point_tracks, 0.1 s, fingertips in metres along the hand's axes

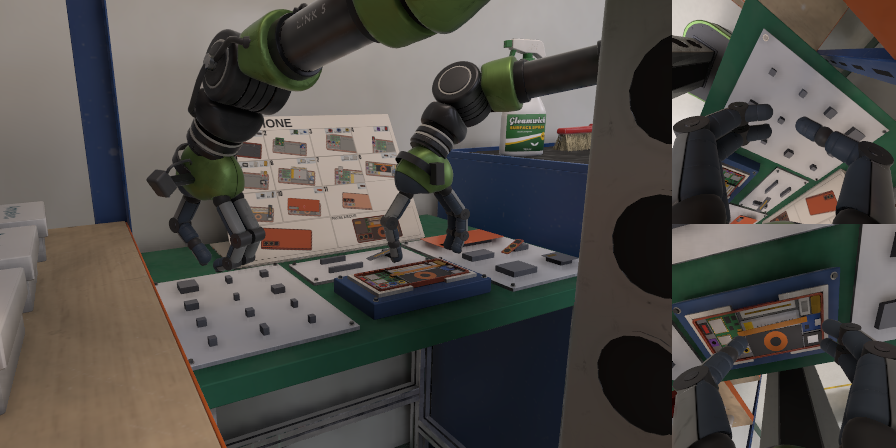R 138 35 752, 7 97 22, 93 -14 34, 82, tips 0 -50 145, 12 49 146, -12 48 146. L -148 52 600, 2 97 23, -84 -11 54, 22, tips 0 20 130, 12 -19 131, -12 -19 131. Base. Camera 271, -2 -97 -23
0: (422.4, 168.4, 0.725)
1: (395.2, 251.2, 0.735)
2: (452.5, 240.8, 0.769)
3 thumb: (0.000, -0.050, 0.145)
4 index: (0.012, 0.049, 0.146)
5 middle: (-0.012, 0.048, 0.146)
10: (207.8, 168.2, 0.573)
11: (203.3, 262.9, 0.612)
12: (227.5, 268.3, 0.589)
13 thumb: (0.000, 0.020, 0.130)
14 index: (0.012, -0.019, 0.131)
15 middle: (-0.012, -0.019, 0.131)
base: (0.000, 0.000, 0.000)

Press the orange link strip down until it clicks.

0: (429.4, 170.6, 0.730)
1: (406.7, 253.8, 0.745)
2: (462.8, 238.8, 0.778)
3 thumb: (0.000, -0.049, 0.145)
5 middle: (-0.012, 0.049, 0.146)
13 thumb: (0.000, 0.021, 0.130)
15 middle: (-0.012, -0.019, 0.130)
